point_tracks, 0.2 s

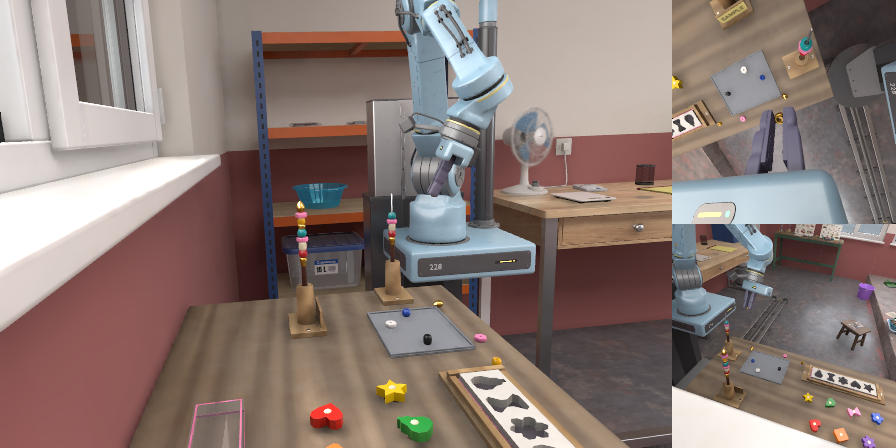R 177 -64 876, -39 90 20, 6 -19 98, 10. Camera 330, -4 -98 -19
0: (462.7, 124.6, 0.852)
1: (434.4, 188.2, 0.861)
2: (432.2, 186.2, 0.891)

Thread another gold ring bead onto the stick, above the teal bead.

0: (439.0, 118.5, 0.881)
1: (411.6, 179.8, 0.896)
2: (410.8, 178.7, 0.916)
